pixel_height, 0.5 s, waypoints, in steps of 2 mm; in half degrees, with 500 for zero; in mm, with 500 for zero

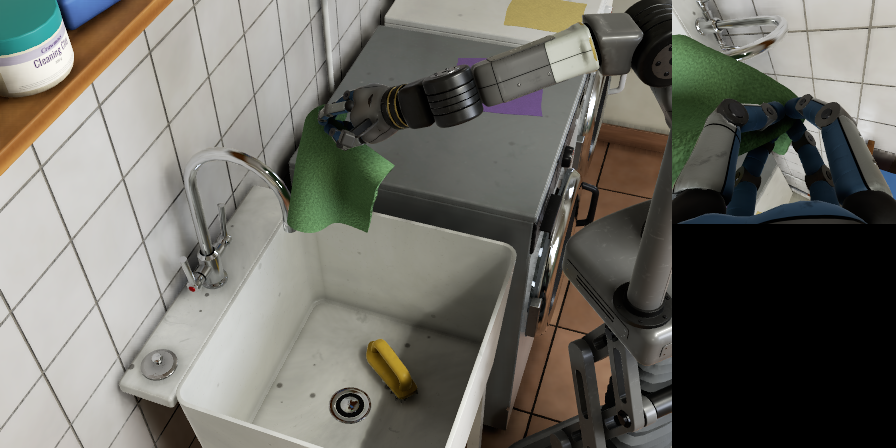R -60 791 1005, -73 51 47, 17 -52 84, 3, tips 0 -8 121, 10 0 124, 0 8 124, -9 0 122. Camera 2127, -5 71 71, 100 7 0

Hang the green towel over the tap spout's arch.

R272128675508464504497t500528475i457500453m500459454r540500458
